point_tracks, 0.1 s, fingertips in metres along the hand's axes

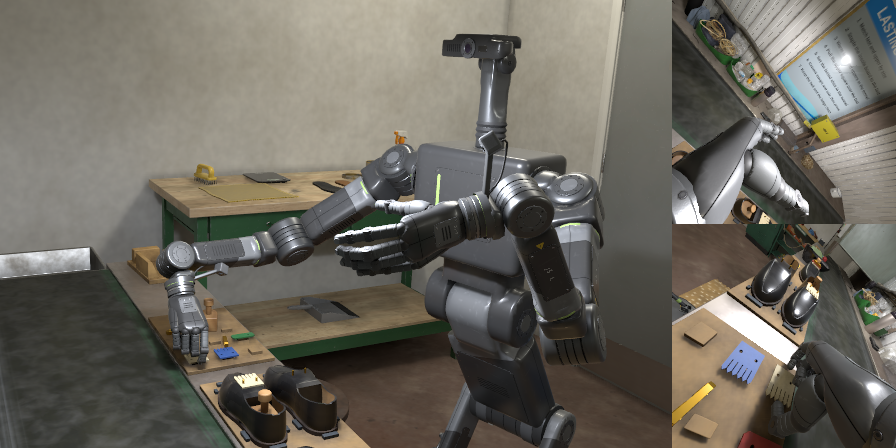R -304 292 1581, -4 97 23, 45 23 -86, 34, tips 16 13 110, 15 80 111, 6 43 74, -10 40 66, -21 39 60. L 40 0 1032, -84 -5 54, 50 -46 73, 96, tips 15 12 123, 21 -106 124, 4 -106 125, -13 -107 122, -28 -104 102. Base. Camera 688, 4 -97 -24
0: (194.6, 305.3, 1.552)
1: (191.4, 352.9, 1.604)
2: (198.5, 362.4, 1.558)
3 thumb: (0.016, 0.013, 0.110)
4 index: (0.015, 0.080, 0.111)
5 middle: (0.006, 0.043, 0.074)
6 ring: (-0.010, 0.040, 0.066)
7 little: (-0.021, 0.039, 0.060)
10: (440.6, 227.1, 0.967)
11: (381.5, 204.8, 1.075)
12: (342.7, 242.3, 0.990)
13 thumb: (0.015, 0.012, 0.123)
14 index: (0.021, -0.106, 0.124)
15 middle: (0.004, -0.106, 0.125)
16 ring: (-0.013, -0.107, 0.122)
17 little: (-0.028, -0.104, 0.102)
base: (0.000, 0.000, 0.000)

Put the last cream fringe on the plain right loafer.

0: (194.7, 306.4, 1.553)
1: (191.5, 353.9, 1.604)
2: (198.5, 363.4, 1.558)
3 thumb: (0.016, 0.015, 0.108)
4 index: (0.016, 0.079, 0.109)
6 ring: (-0.010, 0.041, 0.066)
10: (440.7, 227.2, 0.967)
11: (381.6, 204.8, 1.075)
12: (342.8, 242.3, 0.990)
